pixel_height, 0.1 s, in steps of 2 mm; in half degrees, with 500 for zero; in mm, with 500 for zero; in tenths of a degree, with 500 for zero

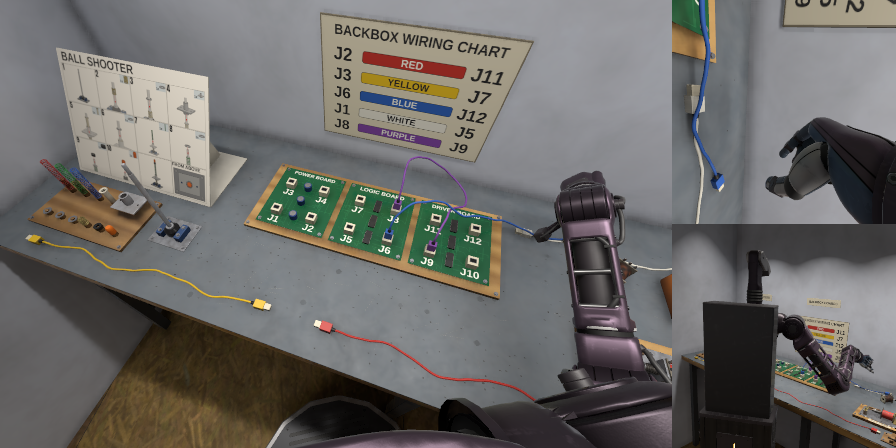R 507 473 393, 79 61 3, 0 -5 100, 16, tips 13 19 105, 13 60 105, 5 36 62, -8 33 56, -18 33 50. Base. Camera 1421, 0 81 59, 100 0 0

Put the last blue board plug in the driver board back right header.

R608206470500519500499t500500500i500500500m500500500r500500500l500500500 B500500500
